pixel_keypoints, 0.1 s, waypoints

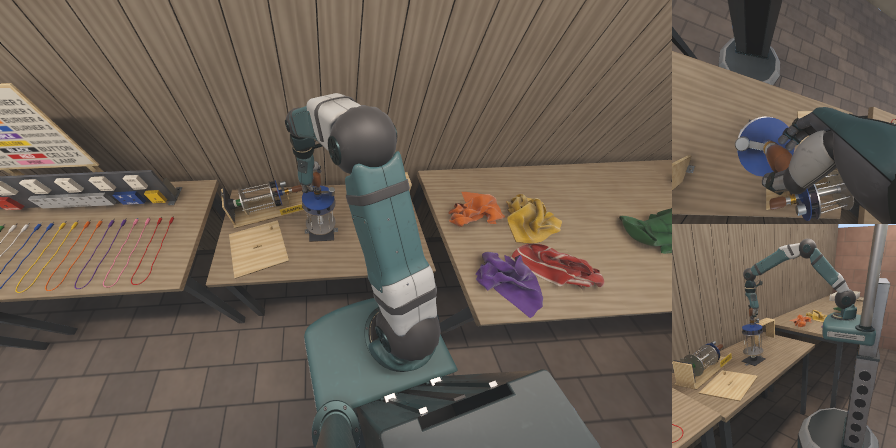R -73 -166 825, 24 1 97, -32 94 7, 49, tips 15 15 124, 22 79 125, 4 79 125. Camera 926, 0 -58 -82

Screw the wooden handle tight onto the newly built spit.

R467420500481420501476443500t500502500i499498500m501498500
